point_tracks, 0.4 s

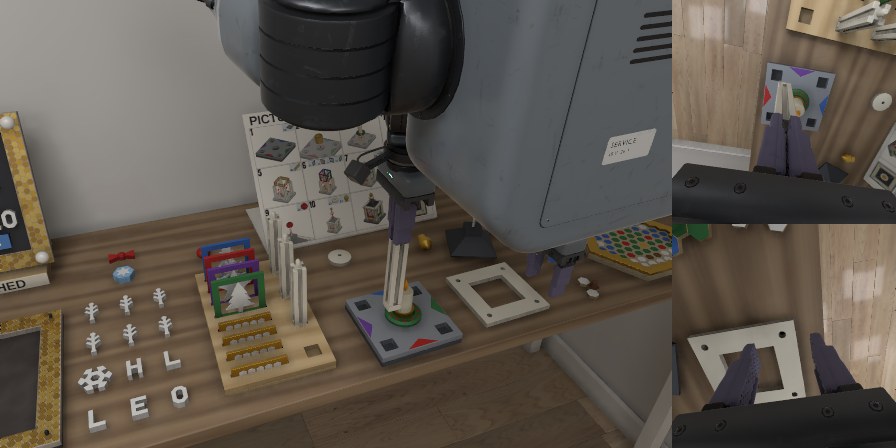R 395 105 1087, -2 83 55, 38 52 -76, 56. L 99 14 892, -2 83 56, -36 -52 77, 7. Base. Camera 749, 2 -83 -55
0: (558.6, 226.1, 1.021)
1: (530.9, 267.2, 1.116)
2: (557.3, 290.8, 1.058)
10: (405.7, 163.3, 0.825)
11: (395.1, 227.4, 0.902)
12: (402.8, 236.6, 0.882)
base: (0.000, 0.000, 0.000)

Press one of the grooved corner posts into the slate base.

0: (558.7, 226.1, 1.021)
1: (530.9, 267.1, 1.116)
2: (557.5, 290.9, 1.058)
10: (455.5, 173.4, 0.853)
11: (442.1, 235.8, 0.927)
12: (448.6, 242.6, 0.912)
